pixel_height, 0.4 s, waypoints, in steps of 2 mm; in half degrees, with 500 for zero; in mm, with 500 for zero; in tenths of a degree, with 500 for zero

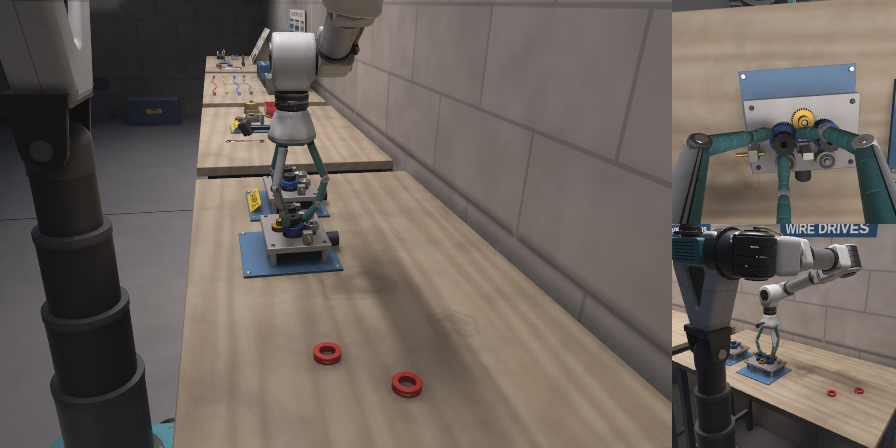R -74 373 937, 0 100 0, 37 0 93, 34, tips 0 -23 200, 20 12 199, -21 12 199. Base. Camera 1281, 1 38 92, 100 -2 0

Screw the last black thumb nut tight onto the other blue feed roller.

R291215454500500500490t500505500i494496501m502500500 B500500500
